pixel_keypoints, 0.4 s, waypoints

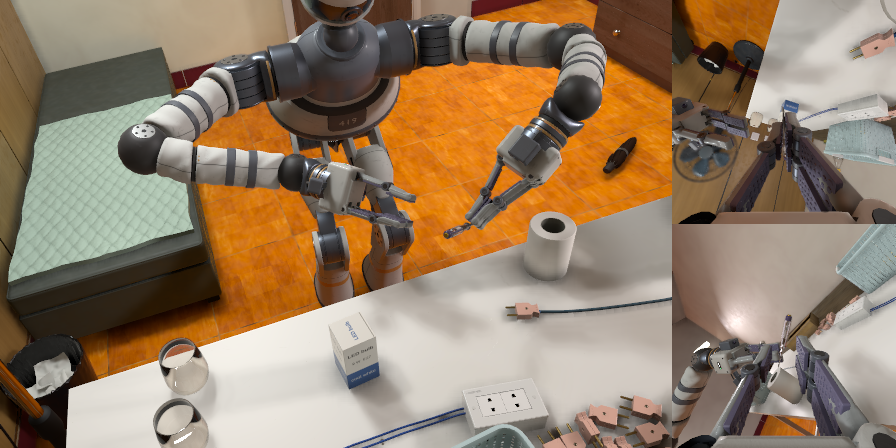R 105 -25 915, 78 30 -55, -25 95 18, 30. L 226 -14 892, -62 77 15, 65 61 -45, 3. Camera 766, -11 -74 -66

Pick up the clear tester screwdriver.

R534449496596462487589505496 L690396501645488502636478500
